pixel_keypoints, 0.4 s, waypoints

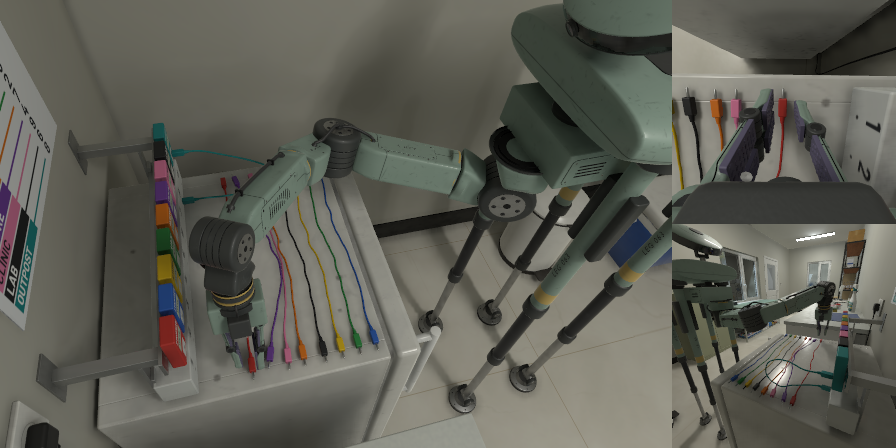R -150 222 785, 2 79 61, -96 18 -20, 22. Base. Camera 821, 5 -62 -78

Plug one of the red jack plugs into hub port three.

R403623553 B500500500
